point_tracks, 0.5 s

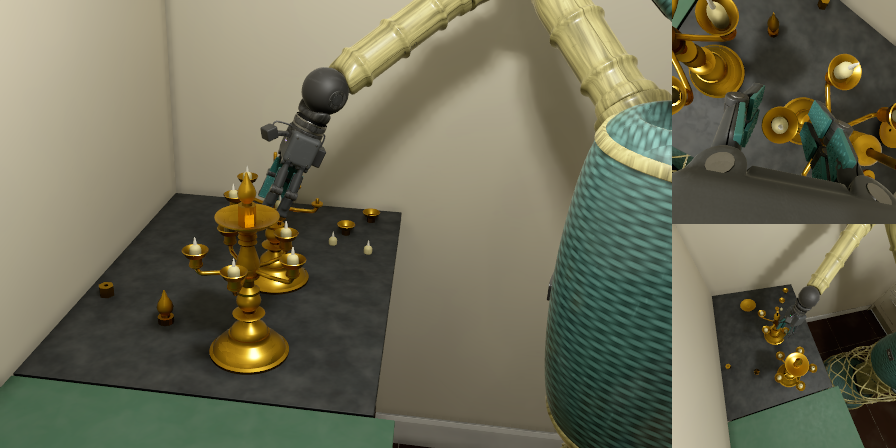R -119 -48 1415, -43 85 31, -16 -41 90, 57. Camera 772, 3 -91 -42
0: (299.4, 143.4, 1.378)
1: (275.4, 205.9, 1.380)
2: (272.0, 190.7, 1.450)

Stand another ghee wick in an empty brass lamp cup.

0: (302.5, 138.2, 1.373)
1: (278.1, 200.7, 1.377)
2: (275.2, 185.8, 1.446)
